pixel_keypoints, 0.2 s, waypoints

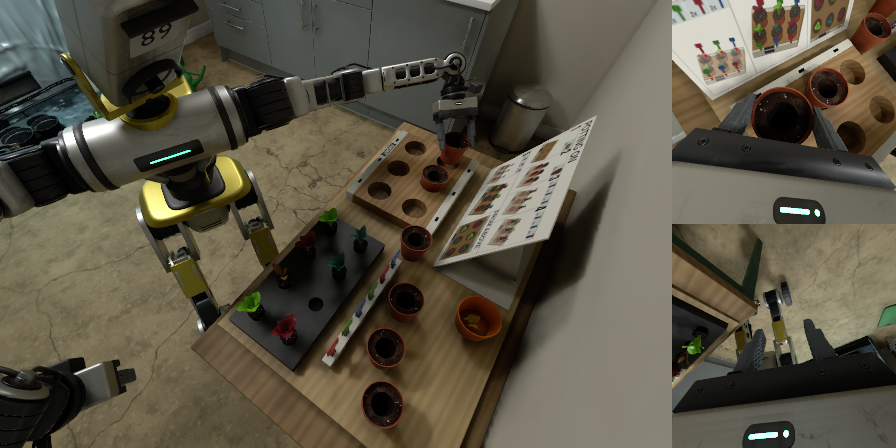R -362 256 526, -14 31 94, -91 34 -24, 54. L 344 -227 942, 12 98 16, -99 14 -10, 75. Base. Camera 748, 0 -59 -81

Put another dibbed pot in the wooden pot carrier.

R224760500 L612330527601395527630390526 B500500500
